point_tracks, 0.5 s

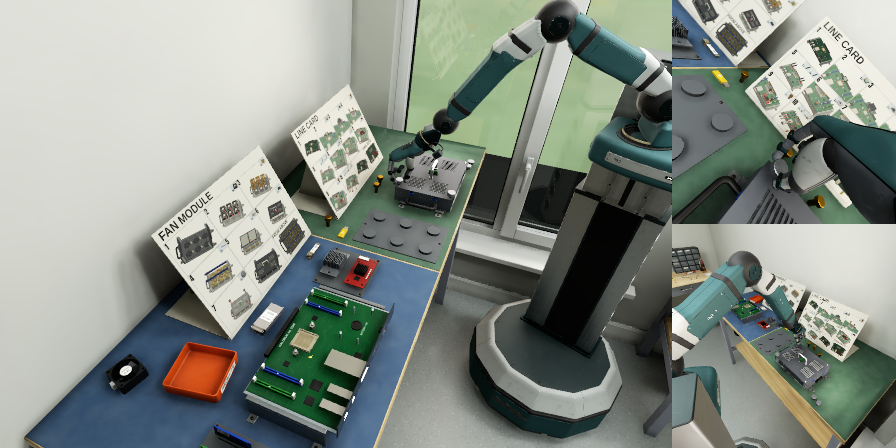R 203 -142 1418, 0 79 62, -97 -16 19, 5, tips 6 32 125, 25 59 125, 7 45 75. Base. Camera 832, 0 -79 -62
0: (402.2, 144.8, 1.344)
1: (402.5, 179.1, 1.415)
2: (394.6, 178.0, 1.420)
3: (0.006, 0.032, 0.125)
4: (0.025, 0.059, 0.125)
5: (0.007, 0.045, 0.075)
base: (0.000, 0.000, 0.000)

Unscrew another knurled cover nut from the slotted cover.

0: (401.9, 144.9, 1.344)
1: (402.4, 179.1, 1.416)
2: (394.2, 178.0, 1.421)
3: (0.000, 0.031, 0.125)
4: (0.030, 0.063, 0.124)
